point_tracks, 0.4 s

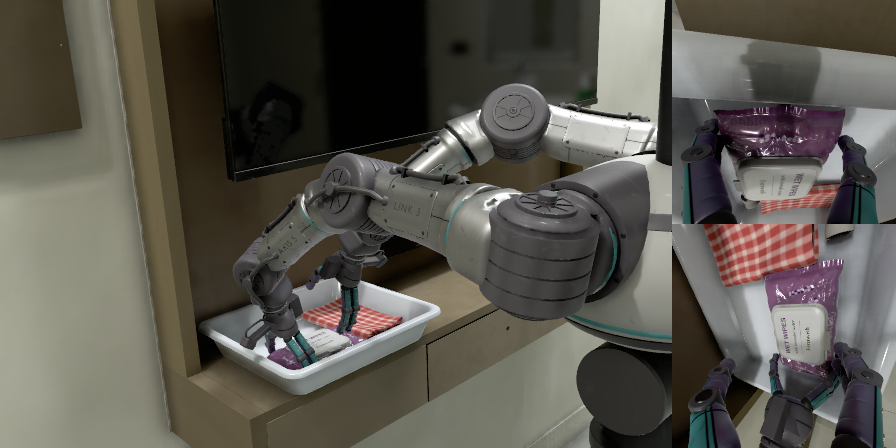R -12 120 1007, -34 77 54, 56 63 -54, 79, tips 0 -46 96, 8 45 97, -8 45 97. L -64 202 1000, 20 85 49, -68 -24 69, 83, tips 0 50 95, 8 -54 94, -8 -53 95. Camera 1206, -6 -96 -27
0: (356.1, 243.2, 0.942)
1: (308.8, 281.6, 1.033)
2: (346.1, 328.2, 0.980)
3: (0.000, -0.046, 0.096)
4: (0.008, 0.045, 0.097)
5: (-0.008, 0.045, 0.097)
10: (271.0, 295.4, 0.941)
11: (269.8, 347.6, 1.036)
12: (314.7, 374.1, 0.965)
13: (0.000, 0.050, 0.095)
14: (0.008, -0.054, 0.094)
15: (-0.008, -0.053, 0.095)

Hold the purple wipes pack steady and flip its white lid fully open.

0: (356.0, 243.1, 0.941)
1: (308.8, 281.5, 1.033)
2: (346.1, 328.2, 0.980)
10: (271.0, 297.2, 0.942)
11: (272.2, 350.6, 1.033)
12: (312.1, 374.3, 0.969)
13: (0.000, 0.001, 0.092)
14: (0.008, -0.014, 0.100)
15: (-0.008, -0.013, 0.099)
